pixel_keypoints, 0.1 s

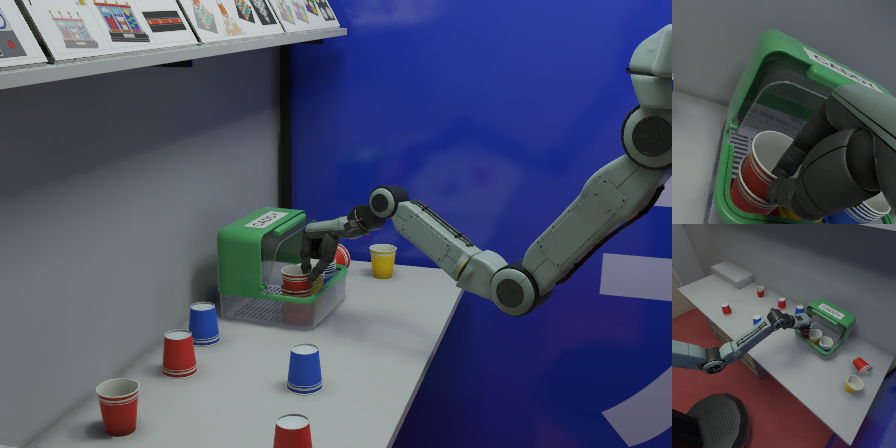R -58 112 1961, -30 91 28, -74 -41 53, 0, tips 20 48 148, 22 63 150, 8 54 76, -13 52 67. Base. Camera 742, 1 -97 -26

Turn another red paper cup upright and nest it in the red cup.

R489511502477585502471580502t501509497i502491497m500499501r500500500
